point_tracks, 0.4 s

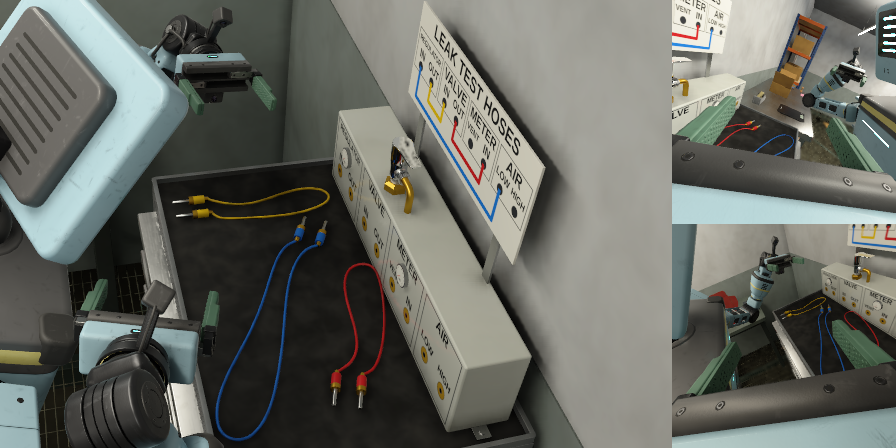R -196 81 971, -2 -43 90, 99 11 8, 110. L -155 -185 1369, 45 60 -66, -87 12 -48, 110. Camera 1072, 9 -74 -67
0: (135.7, 359.6, 0.863)
1: (95.7, 290.6, 0.966)
2: (215.4, 303.6, 0.976)
10: (206.7, 65.1, 1.449)
11: (194.3, 104.9, 1.338)
12: (272.3, 100.5, 1.400)

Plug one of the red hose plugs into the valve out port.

0: (135.8, 359.9, 0.863)
1: (95.7, 290.9, 0.966)
2: (215.4, 303.8, 0.976)
10: (253.3, 100.9, 1.423)
11: (235.7, 146.1, 1.315)
12: (315.1, 147.0, 1.373)
